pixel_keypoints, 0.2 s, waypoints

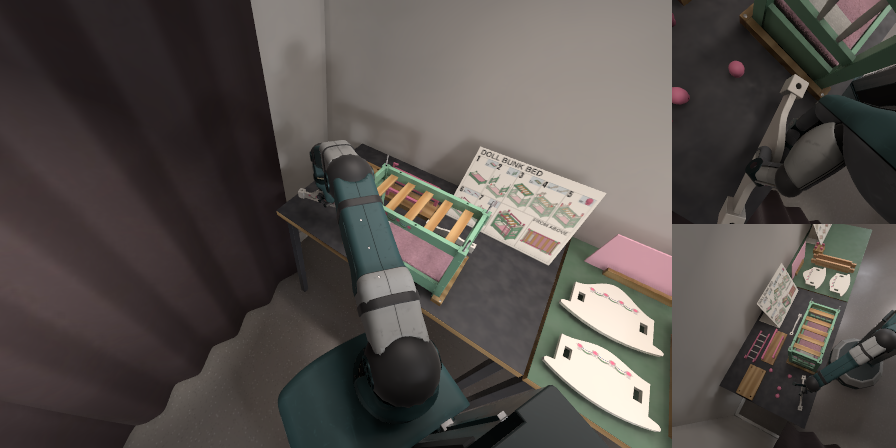R -62 -98 1082, -47 21 86, 62 77 14, 0, tips 37 27 106, 19 33 103, 6 35 100. Base. Camera 895, 0 -64 -77

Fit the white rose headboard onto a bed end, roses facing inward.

R508427461487444452493452457t494501500i500499499m500500500 B500500500
